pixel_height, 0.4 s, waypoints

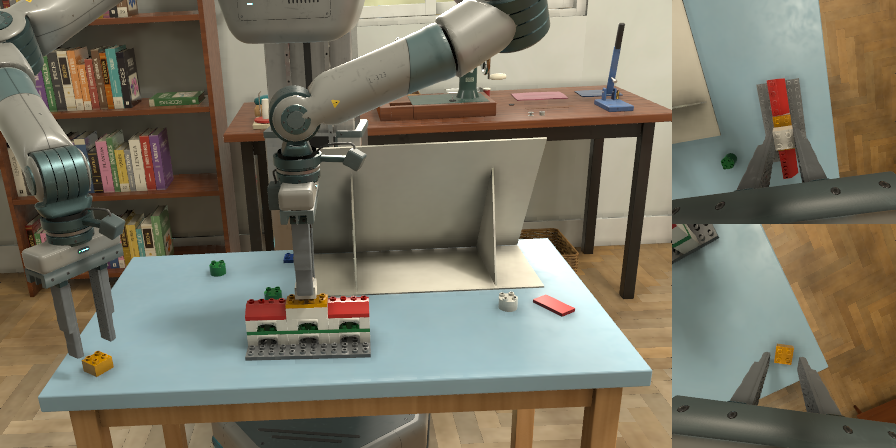R -390 506 886, 0 100 0, -57 0 -82, 46. L -67 449 936, 0 100 0, -3 0 -100, 31. Base. Camera 557, -2 36 93, 100 5 0

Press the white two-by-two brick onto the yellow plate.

R091339051 L306290092500500500469 B500500500
